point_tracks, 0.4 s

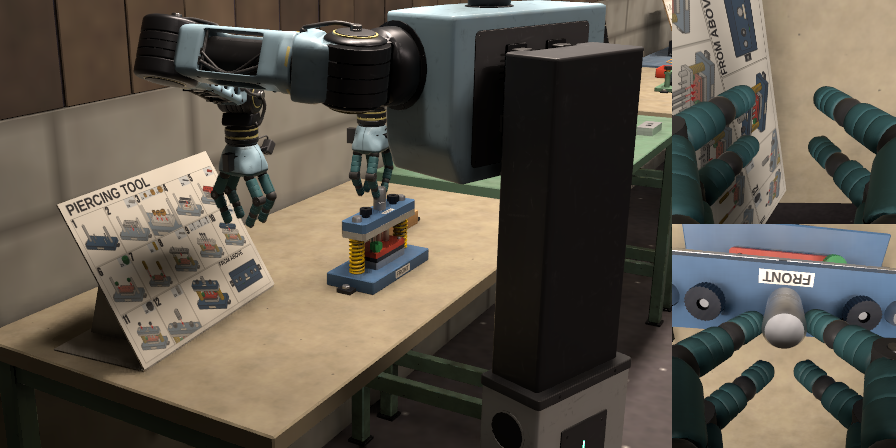R 73 -72 1844, 2 95 30, -45 27 -85, 22, tips 18 -19 131, 19 19 132, -19 14 130, -19 -15 130. L -166 -16 1639, 1 96 30, 85 15 -51, 34, tips 18 25 131, 19 -25 131, -19 -25 131, -19 25 131. Base. Camera 665, -1 -95 -30
0: (370.7, 129.9, 1.808)
1: (375.2, 185.2, 1.862)
2: (366.6, 190.1, 1.826)
3: (0.018, -0.019, 0.131)
4: (0.019, 0.019, 0.132)
5: (-0.019, 0.014, 0.130)
6: (-0.019, -0.015, 0.130)
10: (241.3, 149.7, 1.603)
11: (256.0, 216.5, 1.625)
12: (232.1, 212.2, 1.653)
13: (0.018, 0.025, 0.131)
14: (0.019, -0.025, 0.131)
15: (-0.019, -0.025, 0.131)
16: (-0.019, 0.025, 0.131)
base: (0.000, 0.000, 0.000)

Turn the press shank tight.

0: (370.1, 130.7, 1.803)
1: (371.5, 185.4, 1.863)
2: (369.1, 191.9, 1.815)
3: (0.018, -0.023, 0.131)
4: (0.019, 0.023, 0.132)
5: (-0.019, 0.018, 0.130)
6: (-0.019, -0.018, 0.130)
10: (241.2, 149.7, 1.603)
11: (255.9, 216.5, 1.625)
12: (232.1, 212.2, 1.653)
15: (-0.019, -0.024, 0.131)
16: (-0.019, 0.024, 0.131)
